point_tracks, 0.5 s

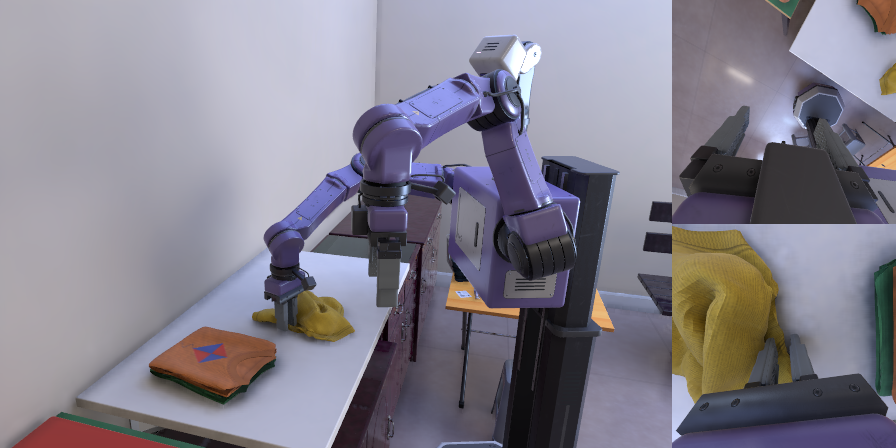R -119 237 1202, 0 95 30, -59 25 -77, 21. L 68 86 731, 0 95 30, -4 -30 95, 94. Base. Camera 610, 0 -95 -30
0: (284.1, 275.5, 1.165)
1: (291.2, 318.0, 1.217)
2: (280.0, 324.7, 1.186)
10: (383.8, 202.4, 0.694)
11: (376.4, 266.5, 0.785)
12: (386.6, 298.8, 0.676)
base: (0.000, 0.000, 0.000)

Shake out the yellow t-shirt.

0: (283.9, 276.3, 1.165)
1: (290.0, 319.4, 1.215)
2: (280.8, 324.8, 1.189)
10: (383.3, 202.5, 0.694)
11: (376.0, 266.6, 0.785)
12: (386.1, 298.9, 0.676)
